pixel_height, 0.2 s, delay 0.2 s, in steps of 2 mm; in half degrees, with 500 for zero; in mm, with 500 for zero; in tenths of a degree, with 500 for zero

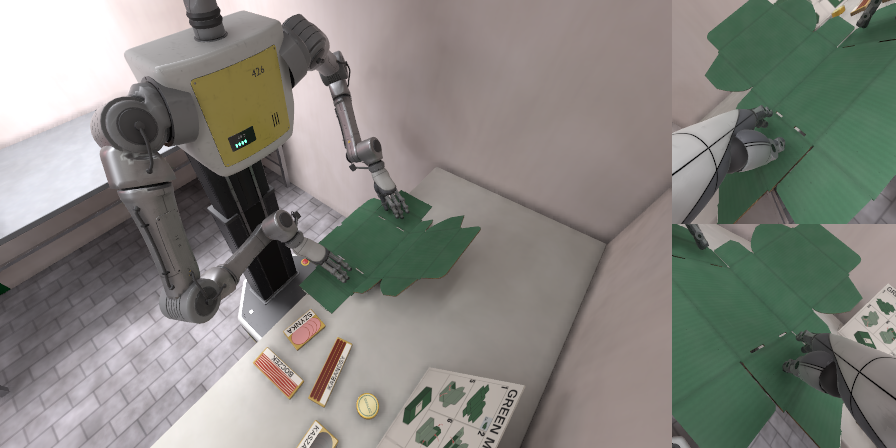R -93 918 566, 7 100 -4, 91 -8 -42, 51, tips 26 87 117, 28 154 105, 3 154 121, -19 155 107. L 148 917 851, 4 100 -7, -54 8 84, 51, tips 26 -87 117, 29 -154 106, 7 -155 121, -19 -156 105. Base. Camera 1723, -4 77 64, 100 5 0

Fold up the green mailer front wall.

R324269404501468501490t504517486i500500499m502510490r500501499 L357203405501507500492t503486488i500500500m498490490r500499500 B500500500
